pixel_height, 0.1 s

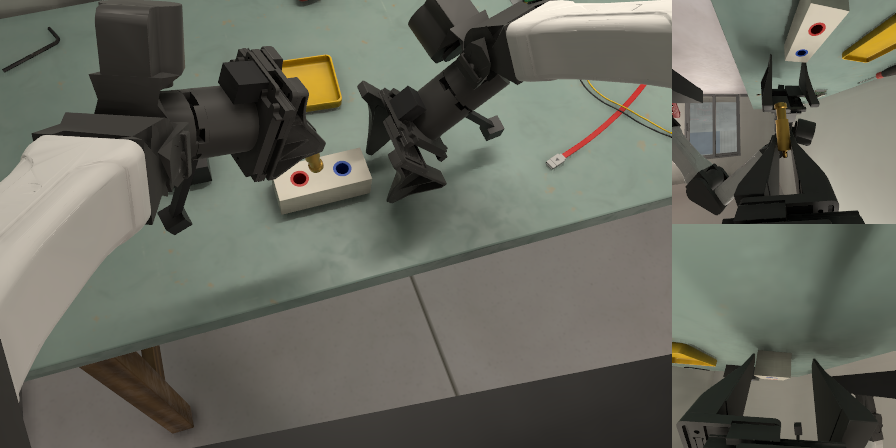R 76 646 420, -69 68 -23, 31 -1 -95, 75. L -16 484 350, 79 40 47, -53 4 85, 15. Camera 668, 2 88 47, 100 -2 0

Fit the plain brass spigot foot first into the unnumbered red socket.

R374163019500502501500 L305136192501503498490
